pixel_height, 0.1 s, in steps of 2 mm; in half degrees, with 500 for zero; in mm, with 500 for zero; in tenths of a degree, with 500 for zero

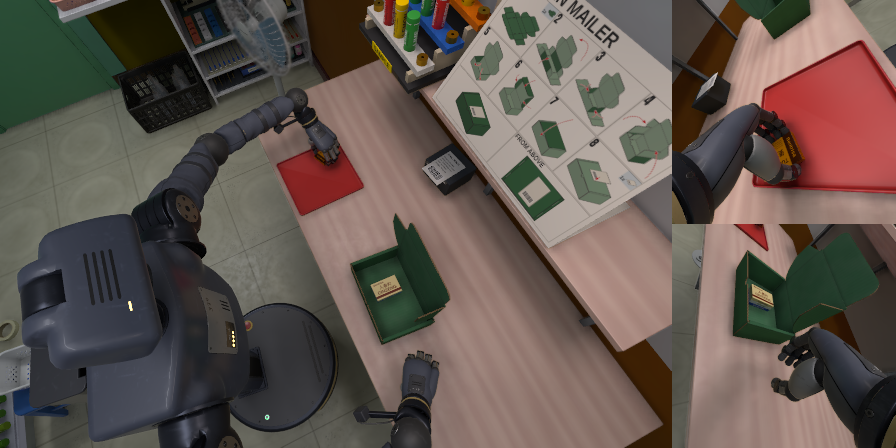R 119 957 12, 18 98 4, 17 -7 98, 29, tips 14 25 125, 21 69 125, 4 69 126, -13 70 122, -27 73 109. L -123 1057 714, 0 100 -1, -71 1 70, 50, tips 15 -8 124, 21 -74 126, 4 -73 125, -12 -72 122, -27 -61 109. Base. Camera 1926, -7 91 40, 100 7 0

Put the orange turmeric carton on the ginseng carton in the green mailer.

R413373484500500500501t500500500i500500500m500500500r500500500l500500500 L322156436500500501496t500499501i500507500m500500500r500500500l500504500 B500500500
